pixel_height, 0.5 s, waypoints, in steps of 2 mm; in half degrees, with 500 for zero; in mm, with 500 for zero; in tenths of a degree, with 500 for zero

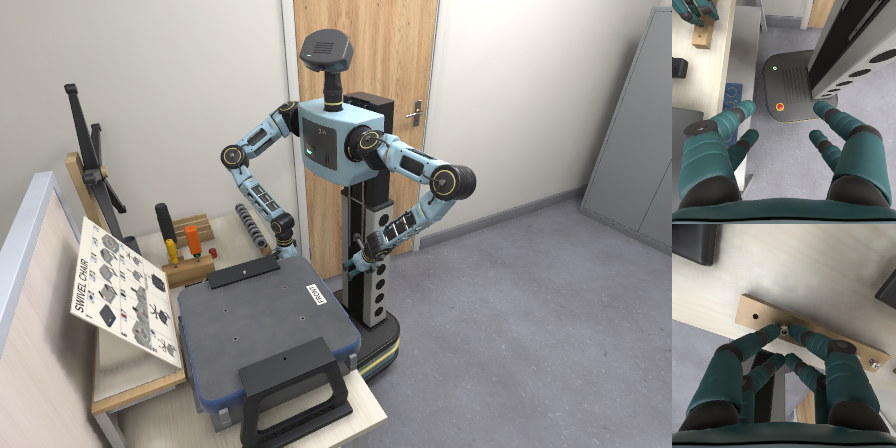R -209 951 1193, 0 100 0, -76 0 65, 8, tips 19 -11 131, 19 13 132, -19 8 131, -19 -6 131. L 59 854 1072, -27 83 48, 87 0 50, 60, tips 19 38 131, 19 -38 131, -19 -38 131, -19 38 131. Base. Camera 1635, -1 52 85, 100 2 0

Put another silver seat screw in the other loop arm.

R281241433499507500492t500501499i500497499m500499499r500502499 L356269391500500500501t500500500i500499500m500499500r500500500 B500500500
